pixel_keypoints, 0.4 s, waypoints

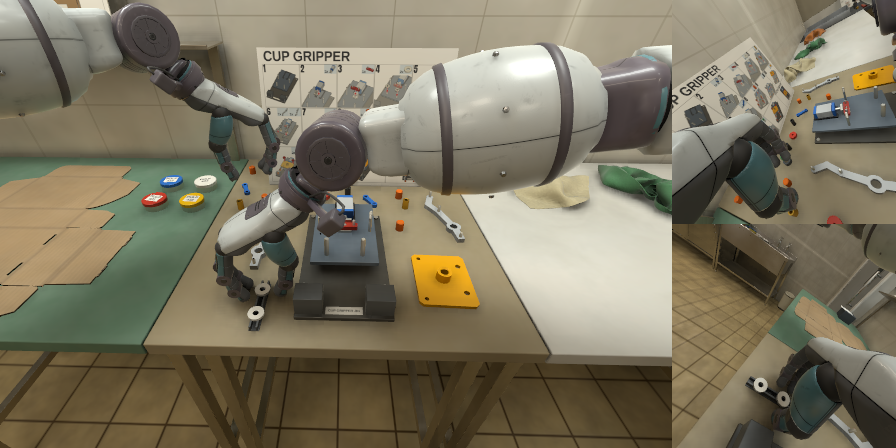R -117 98 492, 0 80 60, -100 -2 2, 35, tips 21 30 153, 34 85 154, 9 86 154. L -172 -112 617, 0 80 60, -83 33 -44, 45, tips 22 -25 153, 34 -91 155, 9 -90 154. Base. Camera 393, 0 -80 -60

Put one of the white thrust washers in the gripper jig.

R413502501439592501412591501t500506500i500493500m500493500 L402321500395421498429407502t500501500m500500500
